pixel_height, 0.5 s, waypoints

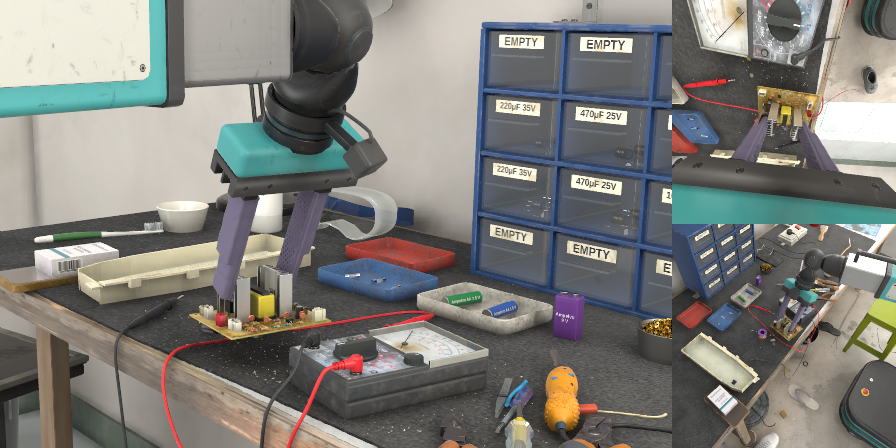R -74 248 921, -25 89 37, -83 0 -55, 56. Camera 324, 0 21 98, 100 -1 0

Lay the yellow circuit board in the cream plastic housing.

R236216116501494500490
